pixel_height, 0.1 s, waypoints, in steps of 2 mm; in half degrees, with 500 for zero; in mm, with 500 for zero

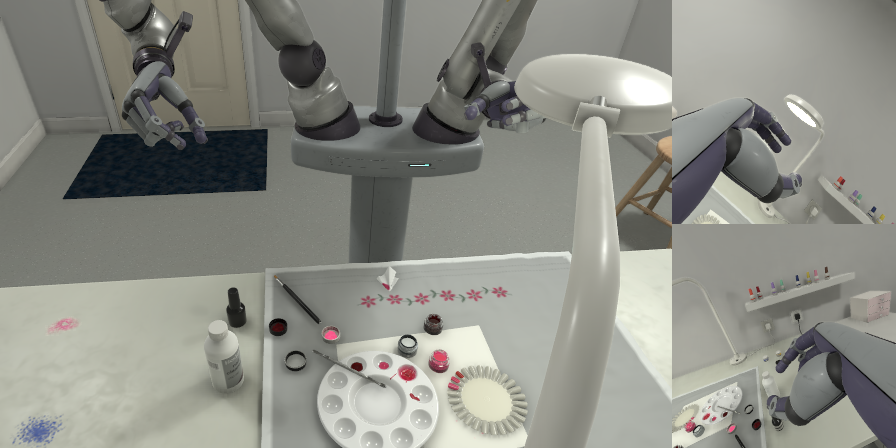R -226 353 680, 65 60 -47, -48 -15 -86, 13, tips 17 26 136, 25 75 137, 6 36 98, -11 30 87. L 222 287 645, -68 -3 -73, -69 35 63, 40, tips 17 -24 136, 25 -81 137, 5 -80 137, -11 -30 87. Camera 1372, 1 60 80, 100 -1 0

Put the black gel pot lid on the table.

R193151503505490514507t499496500i501506501m500501501r500501501 L489115541501511510504t500504501i500499501m500497501r500500501
